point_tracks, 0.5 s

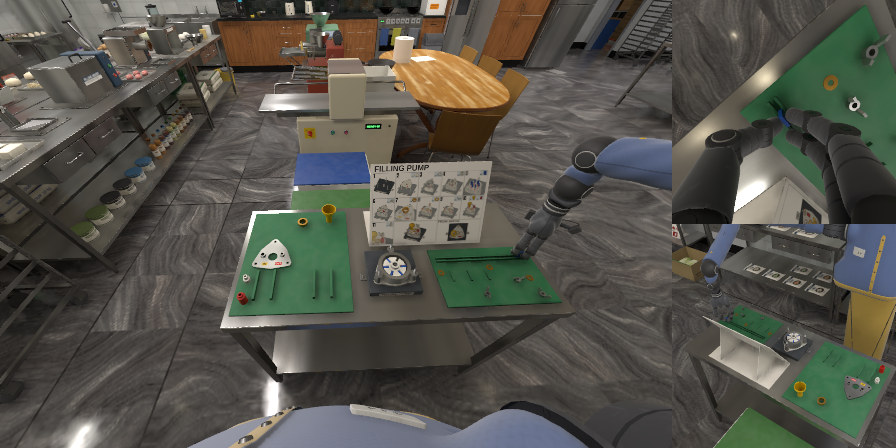R 647 90 836, -2 74 67, -64 50 -57, 3, tips 0 -13 177, 15 12 179, -15 13 178. Base. Camera 722, -1 -68 -73
0: (540.9, 223.6, 0.756)
1: (520.8, 247.0, 0.843)
2: (519.5, 250.7, 0.830)
3: (0.000, -0.013, 0.177)
4: (0.015, 0.012, 0.179)
5: (-0.015, 0.013, 0.178)
base: (0.000, 0.000, 0.000)

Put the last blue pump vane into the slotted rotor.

0: (543.4, 220.8, 0.747)
1: (522.8, 245.0, 0.833)
2: (521.6, 248.3, 0.822)
3: (0.000, -0.004, 0.174)
4: (0.015, 0.004, 0.176)
5: (-0.015, 0.007, 0.176)
